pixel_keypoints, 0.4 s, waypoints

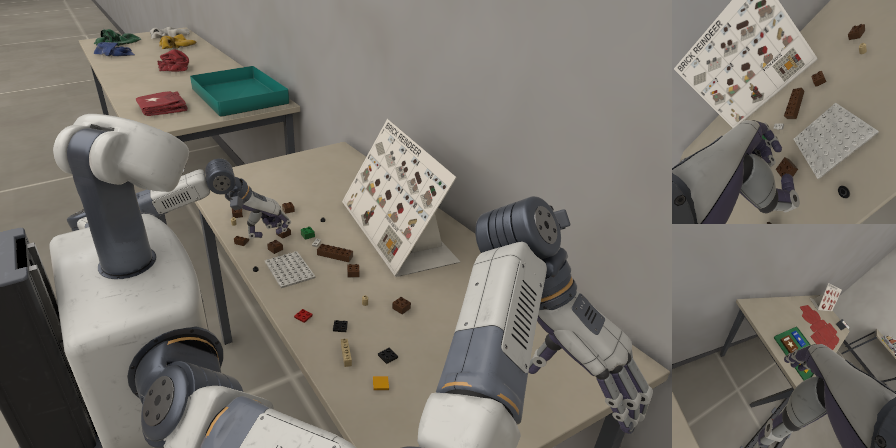R 302 201 660, 2 85 53, 80 30 -52, 96, tips 15 -12 123, 21 106 124, 4 106 125, -13 107 122, -28 104 102. L -181 34 1443, 2 85 53, -94 19 -27, 21, tips 17 -22 106, 17 -73 107, 6 -44 73, -10 -40 65, -21 -39 59. Base. Camera 853, -2 -85 -53

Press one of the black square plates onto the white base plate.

R764630500 L460507424452568430472566424t500503500i500498501m500500500r500500501l500500501 B500500500
